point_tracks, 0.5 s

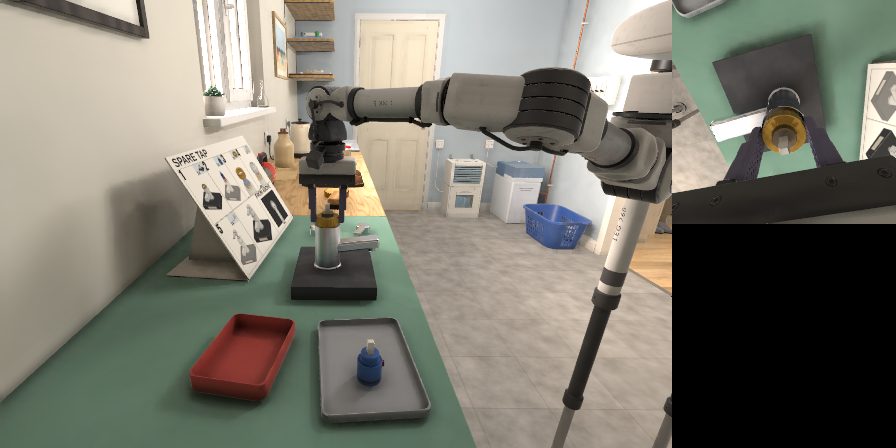R -18 -17 753, -1 94 34, -100 -2 2, 48. Camera 383, 1 -94 -34
0: (326.7, 157.9, 0.712)
1: (342.7, 215.4, 0.752)
2: (310.5, 214.8, 0.754)

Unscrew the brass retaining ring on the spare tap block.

0: (327.3, 157.0, 0.713)
1: (346.4, 214.9, 0.751)
2: (307.4, 213.3, 0.757)
